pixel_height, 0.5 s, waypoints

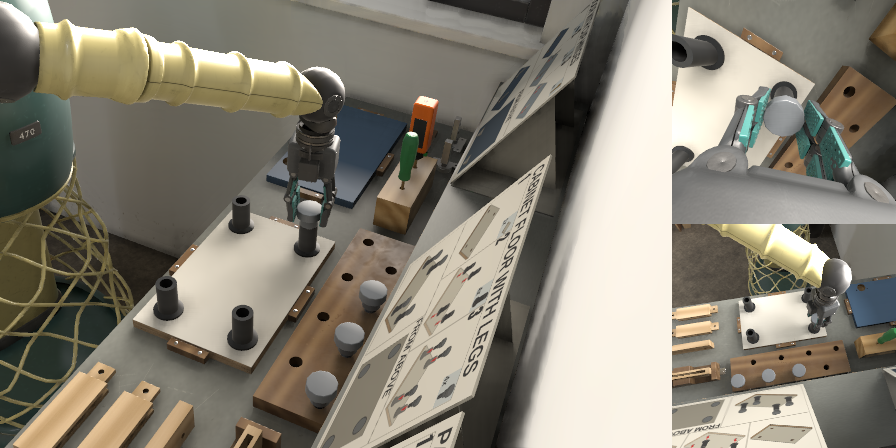R 19 779 988, 1 100 0, 98 -1 -17, 45. Camera 894, 5 63 77, 100 -9 0

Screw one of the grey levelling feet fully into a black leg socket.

R309208112501500501520
